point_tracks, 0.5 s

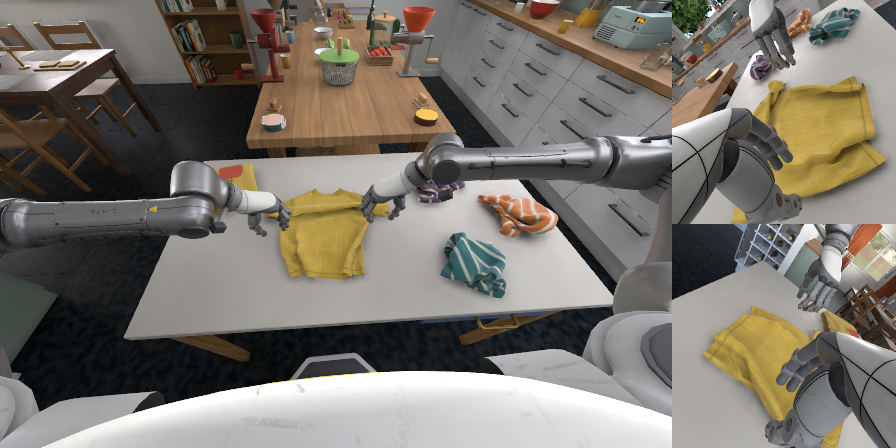R 131 -20 648, 0 60 80, -100 0 0, 43, tips 14 21 134, 25 80 135, 7 81 135, -11 81 131. L -176 14 629, -1 60 80, -86 41 -31, 38, tips 14 -24 134, 25 -78 135, 7 -78 136, -11 -78 131. Base. Camera 1413, 0 -60 -80
0: (388.1, 185.8, 0.552)
1: (391.2, 216.1, 0.648)
2: (369.3, 216.2, 0.648)
3: (0.014, 0.021, 0.134)
4: (0.025, 0.080, 0.135)
5: (0.007, 0.081, 0.135)
6: (-0.011, 0.081, 0.131)
10: (261.2, 198.7, 0.533)
11: (262.3, 232.3, 0.620)
12: (281.8, 223.8, 0.638)
13: (0.014, -0.024, 0.134)
14: (0.025, -0.078, 0.135)
15: (0.007, -0.078, 0.136)
16: (-0.011, -0.078, 0.131)
base: (0.000, 0.000, 0.000)

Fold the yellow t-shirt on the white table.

0: (373.8, 208.5, 0.522)
1: (379.1, 236.7, 0.618)
2: (356.1, 236.8, 0.618)
10: (275.2, 224.1, 0.507)
11: (274.9, 255.8, 0.594)
12: (294.3, 245.4, 0.613)
